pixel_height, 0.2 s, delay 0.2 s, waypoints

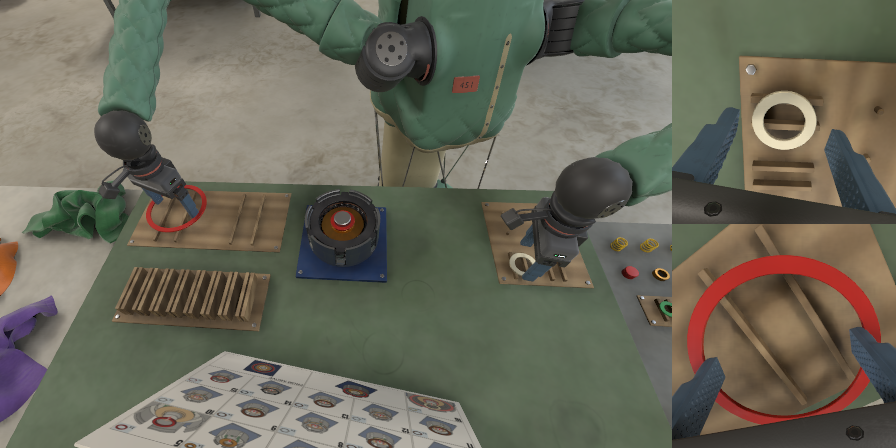R -409 593 479, 0 100 0, -91 0 41, 99. L 352 587 313, 0 100 0, 26 0 97, 69. Camera 629, -4 82 57, 100 5 0

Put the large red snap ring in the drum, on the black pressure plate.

R196197080500501500502 L528257043500500500500
